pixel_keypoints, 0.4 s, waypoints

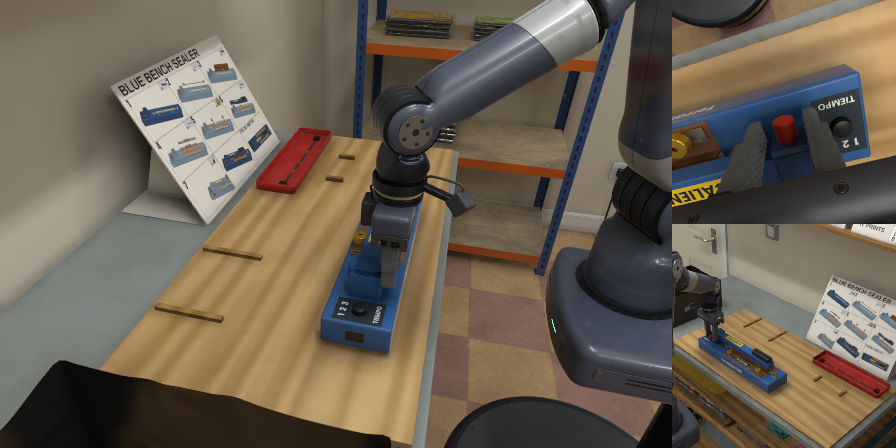R 78 65 719, -2 84 54, -25 52 -82, 34. Base. Camera 1408, 2 -84 -54

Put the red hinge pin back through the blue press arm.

R564408461560509468554544461 B500500500
